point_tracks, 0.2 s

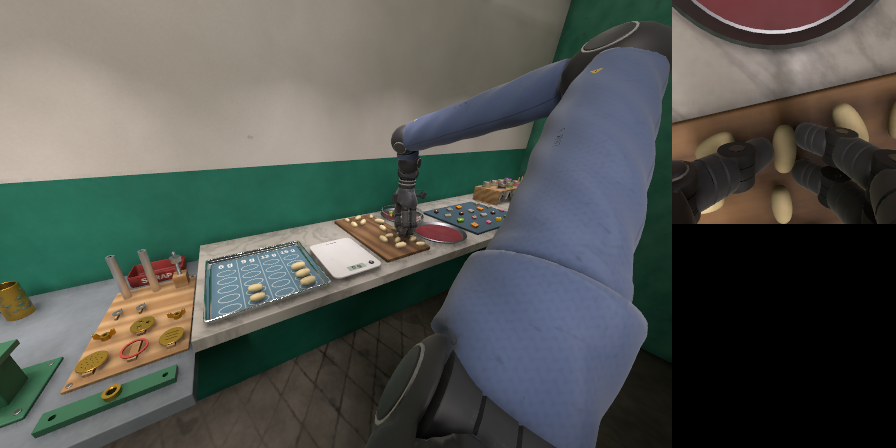R 260 27 891, 1 92 39, 19 38 -91, 14, tips 0 -19 177, 15 17 178, -15 17 178. Base. Head -56 22. Camera 405, 0 -92 -38
0: (403.8, 200.8, 0.845)
1: (398.5, 228.1, 0.906)
2: (402.4, 231.5, 0.876)
3: (0.000, -0.019, 0.177)
4: (0.015, 0.017, 0.178)
5: (-0.015, 0.017, 0.178)
base: (0.000, 0.000, 0.000)
head: (-0.980, 0.388)

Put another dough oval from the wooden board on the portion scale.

0: (403.7, 200.2, 0.843)
1: (399.3, 228.2, 0.899)
2: (401.5, 230.3, 0.881)
3: (0.000, -0.015, 0.175)
4: (0.015, 0.014, 0.178)
5: (-0.015, 0.016, 0.178)
